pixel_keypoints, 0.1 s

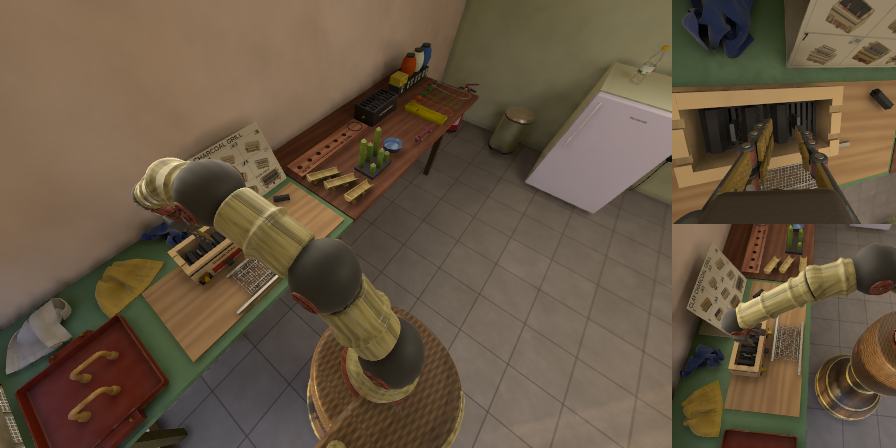R -458 29 967, 16 39 90, 62 -75 22, 34. Base. Camera 953, 1 -58 -82

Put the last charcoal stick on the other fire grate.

R356479493373510492382493494 B500500500
